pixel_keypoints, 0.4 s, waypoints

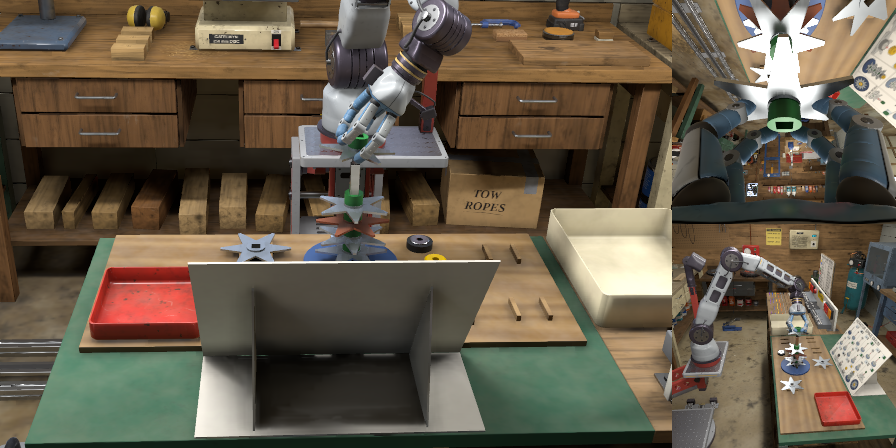R 26 -145 1516, -60 73 33, 7 46 -88, 60, tips 19 -37 146, 18 38 146, -18 15 142, -18 -15 142. Base. Camera 844, 3 -88 -47

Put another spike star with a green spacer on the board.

R586298470539369468544391475t500517497i500476495m500501500r500499500 B500500500
